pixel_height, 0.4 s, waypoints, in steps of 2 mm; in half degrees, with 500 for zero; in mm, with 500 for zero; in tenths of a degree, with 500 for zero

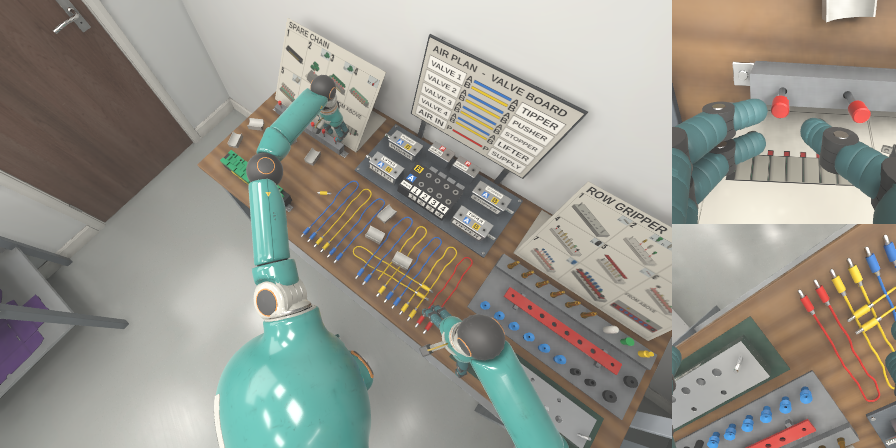R 207 817 20, 0 100 0, -35 0 94, 126, tips 0 -75 146, 12 74 147, -12 74 147. L -58 950 710, 8 99 9, -77 1 63, 21, tips 0 19 144, 12 -18 146, -12 -19 146. Base. Camera 1905, -5 93 36, 100 6 0

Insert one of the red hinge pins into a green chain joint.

R444339544 L334137466500499500505t500503501i500499501m500498501 B500500500
